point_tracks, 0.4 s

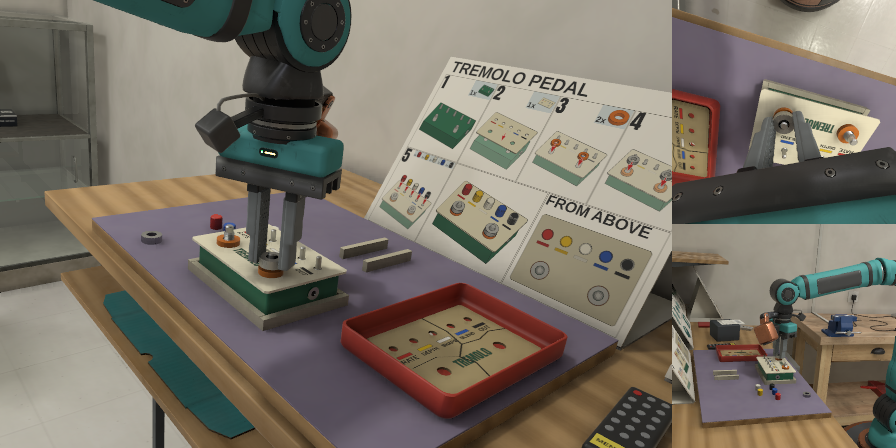R -64 29 582, -11 93 34, -93 -22 31, 22. Camera 312, 11 -93 -34
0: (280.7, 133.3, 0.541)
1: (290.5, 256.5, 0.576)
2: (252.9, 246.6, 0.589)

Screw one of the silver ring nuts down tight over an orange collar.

0: (280.8, 135.5, 0.542)
1: (272.7, 257.5, 0.574)
2: (270.2, 249.4, 0.592)
